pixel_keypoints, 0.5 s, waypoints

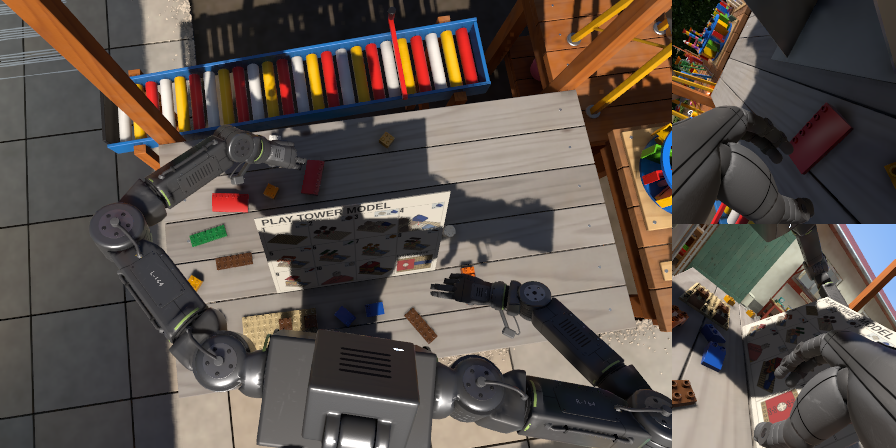R 259 166 1066, -49 6 87, -85 -26 -47, 42, tips 13 12 104, 20 67 105, 5 67 105, -9 34 55, -18 33 50. L -127 -156 1129, 1 -4 100, -99 -13 0, 42, tips 13 -12 104, 20 -67 105, 5 -67 105, -9 -34 56, -18 -33 50. Base. Camera 1933, 1 -17 -98

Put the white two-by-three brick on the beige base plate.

R643607507615604508594597505t500500500i500501500r500500499l500500500 L429361543426372539446374539t500500500i499500500m500500500r500500499l500500499 B500500500
